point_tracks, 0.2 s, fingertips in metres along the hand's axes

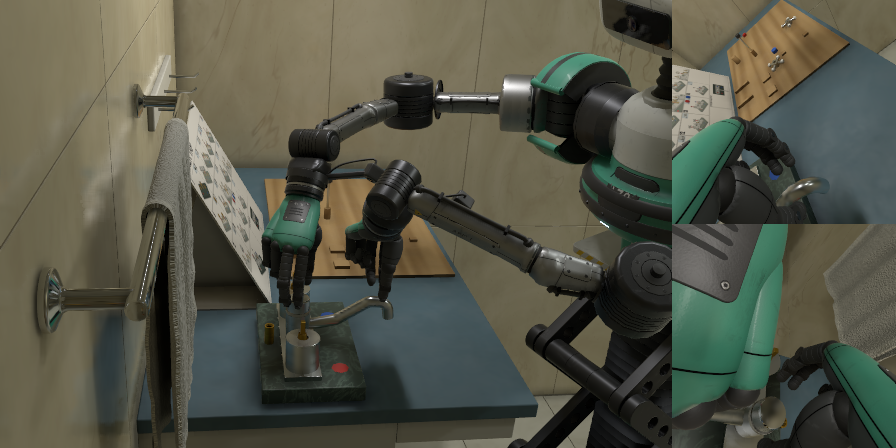R -55 97 1151, -5 92 40, -25 37 -89, 58, tips 15 10 124, 24 84 125, 6 84 125, -10 40 66, -22 40 59. L 68 93 1163, -5 92 39, 12 40 -91, 35, tips 15 -22 124, 24 -72 126, 6 -72 126, -10 -40 65, -21 -39 59. Base. Camera 669, 5 -92 -39
0: (301.6, 214.3, 1.103)
1: (306.2, 275.8, 1.186)
2: (291.2, 299.0, 1.115)
3 thumb: (0.015, 0.010, 0.124)
4 index: (0.024, 0.084, 0.125)
5 middle: (0.006, 0.084, 0.125)
6 ring: (-0.010, 0.040, 0.066)
7 little: (-0.022, 0.040, 0.059)
10: (385.2, 211.1, 1.116)
11: (382.5, 291.9, 1.138)
12: (376.1, 275.0, 1.188)
13 thumb: (0.015, -0.022, 0.124)
14 index: (0.024, -0.072, 0.126)
15 middle: (0.006, -0.072, 0.126)
16 ring: (-0.010, -0.040, 0.065)
17 little: (-0.021, -0.039, 0.059)
base: (0.000, 0.000, 0.000)

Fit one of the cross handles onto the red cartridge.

0: (302.0, 196.8, 1.092)
1: (306.9, 259.8, 1.176)
2: (291.3, 282.7, 1.104)
3 thumb: (0.015, 0.009, 0.124)
5 middle: (0.006, 0.085, 0.125)
10: (392.5, 193.1, 1.086)
11: (391.4, 278.0, 1.103)
12: (381.1, 258.4, 1.162)
13 thumb: (0.015, -0.015, 0.124)
14 index: (0.024, -0.079, 0.126)
15 middle: (0.007, -0.079, 0.126)
16 ring: (-0.010, -0.040, 0.066)
17 little: (-0.021, -0.039, 0.060)
